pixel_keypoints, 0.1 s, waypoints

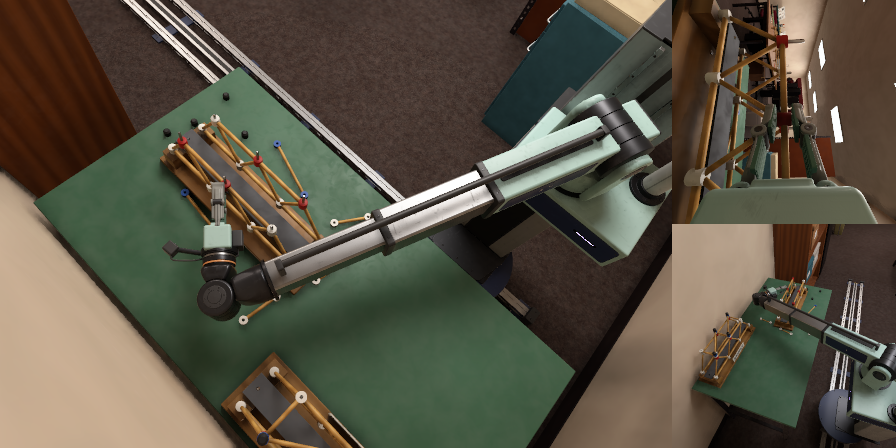R -244 -65 901, -11 -93 36, 12 -37 -92, 19. Base. Camera 1012, 12 -38 -92

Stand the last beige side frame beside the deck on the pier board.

R384533502384456492383450511 B500499500
